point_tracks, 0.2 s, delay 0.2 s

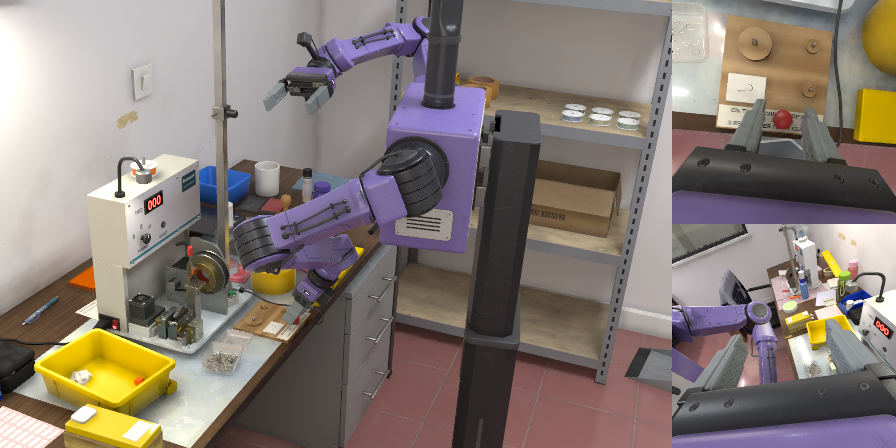R -98 -252 1704, -45 60 -65, -87 -14 47, 94. L -97 209 1890, -48 69 54, 43 -36 83, 44. Base. Camera 1007, 4 -91 -41
0: (315.3, 76.1, 1.783)
1: (311.7, 105.6, 1.677)
2: (266.2, 101.7, 1.731)
10: (317.9, 278.9, 1.825)
11: (300.0, 306.0, 1.917)
12: (287.2, 318.4, 1.863)
base: (0.000, 0.000, 0.000)

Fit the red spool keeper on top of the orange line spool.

0: (315.3, 76.1, 1.783)
1: (311.7, 105.6, 1.677)
2: (266.1, 101.7, 1.731)
10: (317.7, 279.0, 1.825)
11: (296.0, 309.8, 1.900)
12: (291.1, 314.5, 1.880)
